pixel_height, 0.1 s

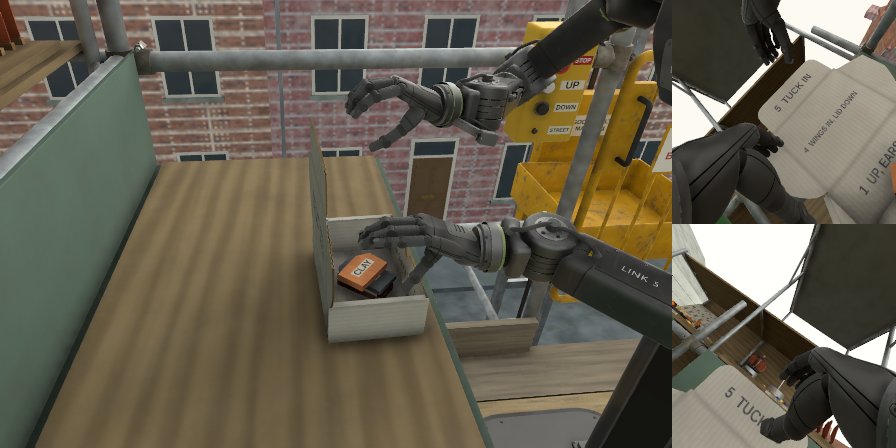R 47 255 623, -80 50 -32, -46 -87 -19, 51, tips 12 8 104, 18 71 106, 4 71 106, -11 71 102, -23 73 92. L 75 396 505, -78 62 -7, 62 78 -11, 81, tips 13 10 103, 18 -89 104, 3 -89 106, -11 -90 103, -23 -88 86. Base. Camera 559, 1 56 83, 100 -1 0

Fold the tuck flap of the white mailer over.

R361129303500500500499t500500500i500500500m500500500r500500500l500501500 L383261161t500500500i500500500m500500500r500500500l500500500
